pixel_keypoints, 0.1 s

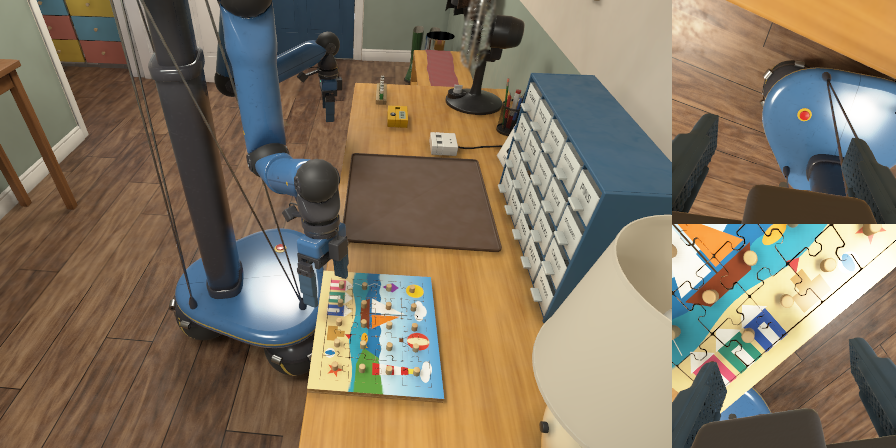R -19 120 886, 6 87 49, -56 43 -71, 94. L -26 -387 1546, 0 77 64, 13 64 -76, 94. Base. Camera 750, 0 -77 -64

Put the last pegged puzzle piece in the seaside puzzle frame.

R479507485495566489474617462 L491280500
